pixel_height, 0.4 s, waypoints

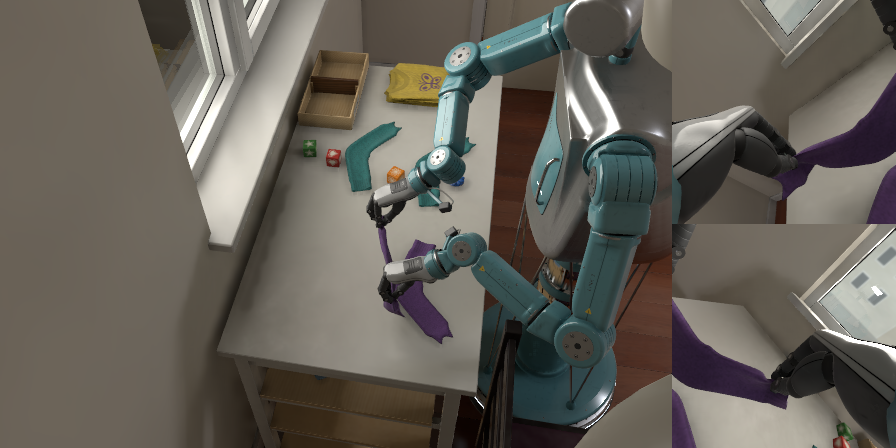R 33 1278 1070, -27 96 -2, -96 -27 -7, 0, tips 14 38 126, 21 50 126, 4 49 125. L 48 1279 860, -27 96 -2, 96 27 6, 0, tips 14 -37 125, 20 -50 125, 4 -48 126. Base. Camera 1423, -4 77 64, 100 6 0

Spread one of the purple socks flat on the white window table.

R379221144t502519494i498488495m500496498 L390292145500500500500t502483494i500511495m501506497 B500500500
